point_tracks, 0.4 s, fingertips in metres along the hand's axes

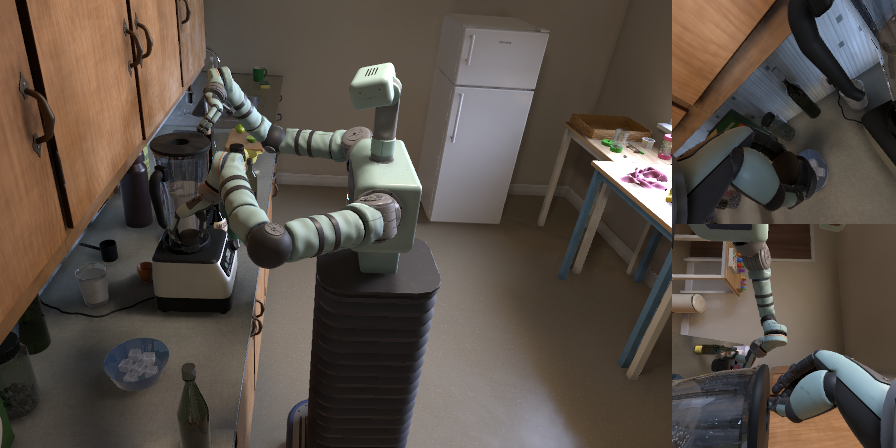R -367 -260 1419, -49 84 -24, 54 8 -84, 3, tips 13 31 104, 18 47 105, 4 47 105. L -363 29 1293, -8 86 50, 89 -16 42, 35, tips 13 -17 104, 18 -63 105, 4 -64 106. Base. Camera 1036, 7 -86 -50
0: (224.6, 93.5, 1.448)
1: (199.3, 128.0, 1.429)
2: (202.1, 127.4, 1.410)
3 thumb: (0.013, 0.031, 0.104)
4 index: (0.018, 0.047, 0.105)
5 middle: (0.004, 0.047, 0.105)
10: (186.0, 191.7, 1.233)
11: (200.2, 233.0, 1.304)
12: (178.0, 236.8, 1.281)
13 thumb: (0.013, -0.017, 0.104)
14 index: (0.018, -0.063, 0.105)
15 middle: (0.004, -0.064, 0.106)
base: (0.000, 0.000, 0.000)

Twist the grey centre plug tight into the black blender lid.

0: (224.7, 93.4, 1.448)
1: (199.4, 127.9, 1.429)
2: (202.3, 127.3, 1.410)
3 thumb: (0.013, 0.031, 0.105)
5 middle: (0.004, 0.048, 0.105)
10: (181.6, 148.6, 1.204)
11: (193.0, 193.0, 1.275)
12: (177.3, 196.6, 1.253)
13 thumb: (0.013, -0.024, 0.103)
14 index: (0.017, -0.058, 0.104)
15 middle: (0.004, -0.060, 0.105)
